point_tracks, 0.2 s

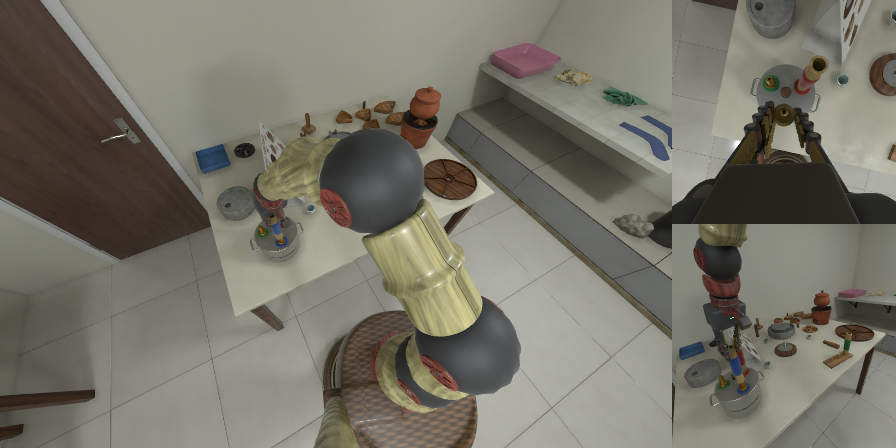R -234 -23 871, -23 27 94, 75 -56 35, 30. Camera 1825, 0 -53 -85
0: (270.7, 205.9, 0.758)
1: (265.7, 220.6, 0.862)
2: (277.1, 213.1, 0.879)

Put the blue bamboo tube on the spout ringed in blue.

0: (271.1, 207.0, 0.762)
1: (269.5, 219.3, 0.870)
2: (274.2, 216.2, 0.878)
